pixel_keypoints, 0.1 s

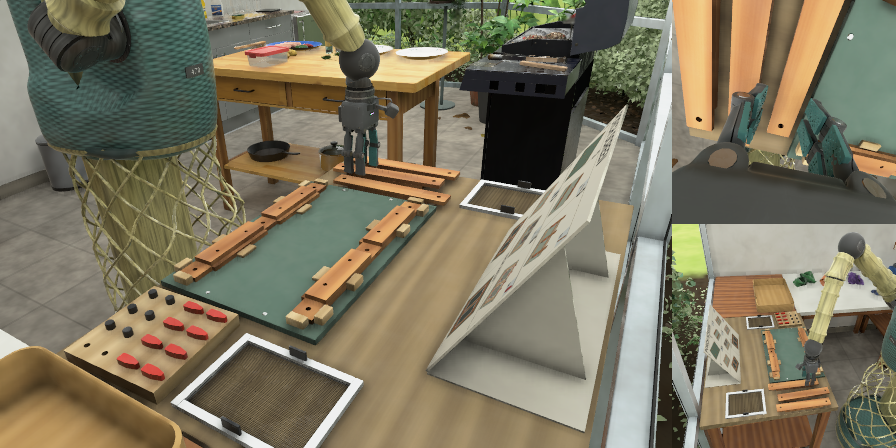R 59 -145 1157, 4 88 48, -52 43 -74, 52. Base. Camera 493, -5 -88 -48

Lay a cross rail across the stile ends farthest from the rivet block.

R529333489537402490523417489 B500500500
